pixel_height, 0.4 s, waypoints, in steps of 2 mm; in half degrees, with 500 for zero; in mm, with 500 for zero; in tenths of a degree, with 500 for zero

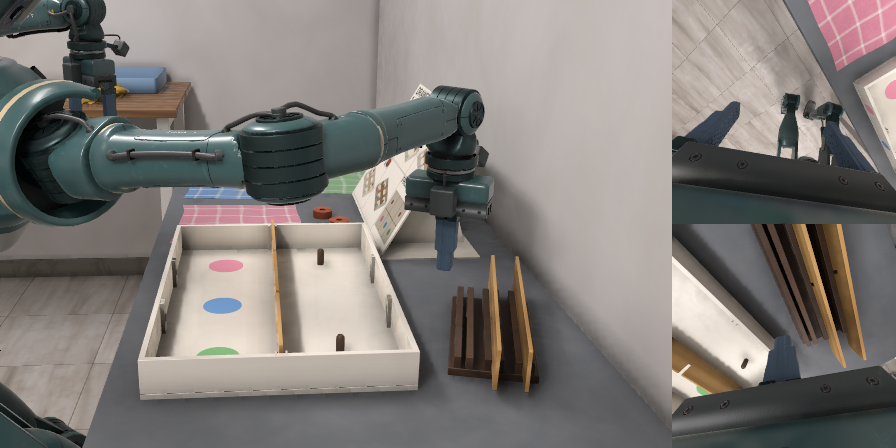R 159 387 997, 1 100 0, 93 -1 -36, 0. L -456 296 1454, 0 100 0, 73 0 -69, 110. Base. Camera 1321, 1 32 95, 100 -2 0

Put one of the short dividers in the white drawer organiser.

R500268470500478500534 B500500500
